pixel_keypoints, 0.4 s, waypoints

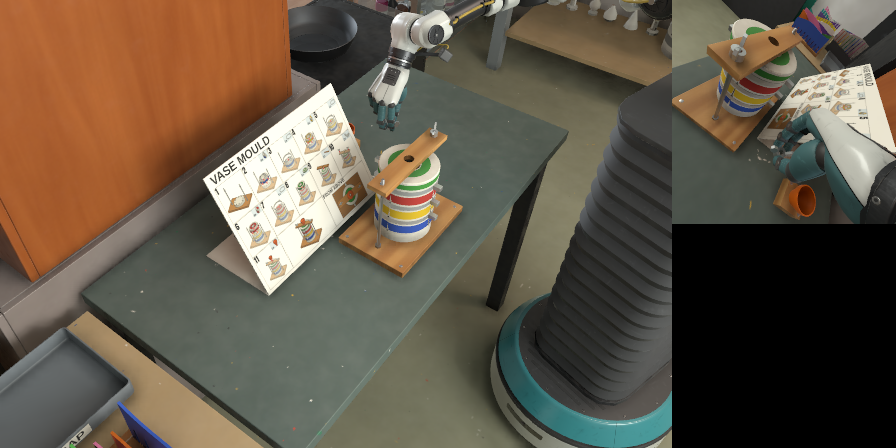R 133 -247 1596, 0 68 73, -49 64 -59, 8, tips 15 34 124, 24 57 125, 6 58 125, -10 43 56, -22 42 51. Base. Camera 1148, 0 -69 -72

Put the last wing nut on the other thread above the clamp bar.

R560282502558341500554348503t503518493i498490496m499491495r500500500l501499501 B512503519
